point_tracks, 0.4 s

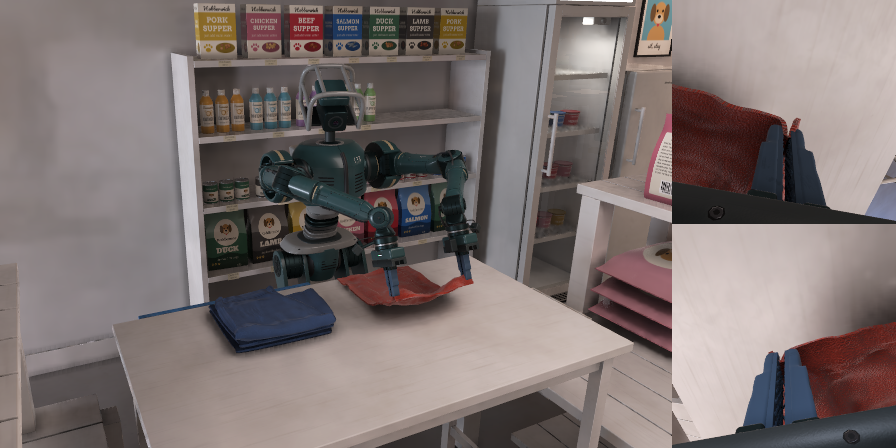R 161 187 1656, 17 99 -1, -42 9 90, 4. L 383 152 1761, 18 98 -2, 42 -9 -90, 4. Base. Camera 1723, 1 -95 -33
0: (385.8, 247.9, 1.658)
1: (395.3, 290.8, 1.645)
2: (390.9, 290.6, 1.667)
10: (457.7, 234.4, 1.763)
11: (467.7, 274.5, 1.750)
12: (462.6, 274.6, 1.772)
base: (0.000, 0.000, 0.000)

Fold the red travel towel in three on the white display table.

0: (389.0, 250.0, 1.647)
1: (398.8, 293.1, 1.633)
2: (395.1, 293.2, 1.651)
10: (460.5, 236.0, 1.755)
11: (470.9, 276.1, 1.741)
12: (466.7, 276.4, 1.759)
